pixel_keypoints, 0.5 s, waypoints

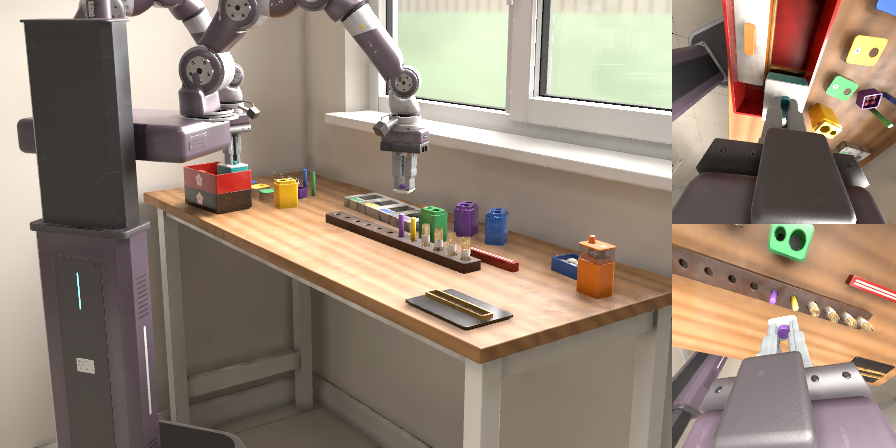R 151 -90 1941, 1 97 25, 88 11 -47, 16. L -277 -173 2353, 1 97 25, 78 -16 60, 11. Base. Camera 1371, -1 -97 -25

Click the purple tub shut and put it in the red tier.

R567358500562438498571439502 L395354503400419502394420505 B500500500
